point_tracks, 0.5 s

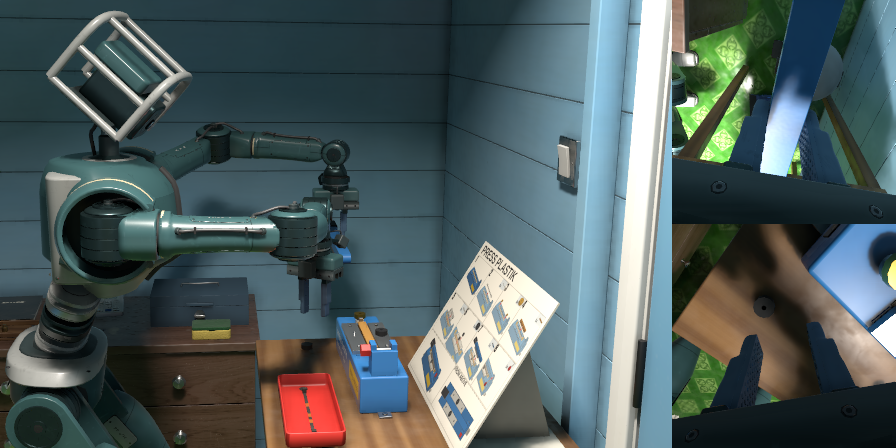R -45 179 1924, -1 98 21, 88 11 -45, 38. L -3 33 2245, -1 98 21, 99 -1 12, 25. Base. Camera 1477, 2 -98 -21
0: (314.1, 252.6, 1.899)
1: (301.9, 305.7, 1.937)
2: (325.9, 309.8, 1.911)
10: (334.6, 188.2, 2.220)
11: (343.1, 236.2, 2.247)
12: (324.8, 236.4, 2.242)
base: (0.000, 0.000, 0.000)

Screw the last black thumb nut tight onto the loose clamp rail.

0: (306.0, 274.4, 1.924)
1: (292.2, 328.9, 1.946)
2: (319.3, 328.2, 1.953)
10: (334.5, 187.8, 2.220)
11: (338.0, 235.8, 2.246)
12: (329.9, 235.9, 2.243)
